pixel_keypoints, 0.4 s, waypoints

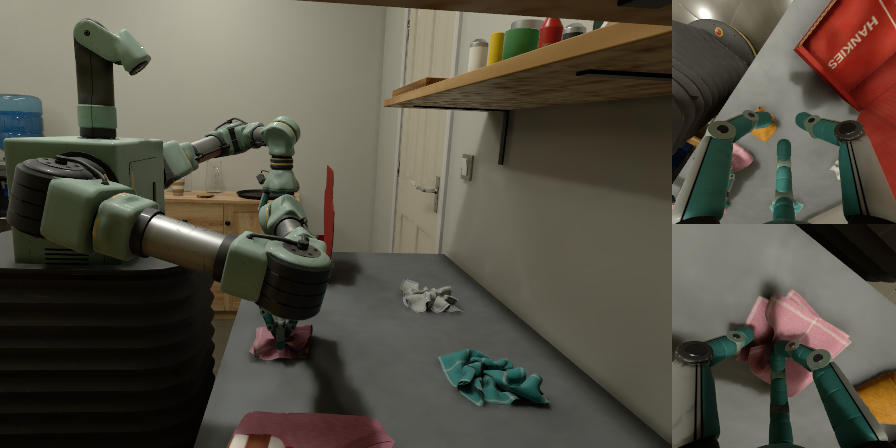R -113 221 935, -4 98 20, -9 -20 97, 26, tips 0 -47 147, 4 -7 145, -6 -6 145. L -147 3 1218, -4 98 20, 26 -18 95, 33, tips 0 24 147, 21 -12 147, -21 -12 146. Base. Camera 443, 4 -98 -20

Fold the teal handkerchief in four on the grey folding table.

R455544474453640466454623483t500500499i478497486m522496486 L445433500449498503440503497t500500500i500500500m501501500 B500500500
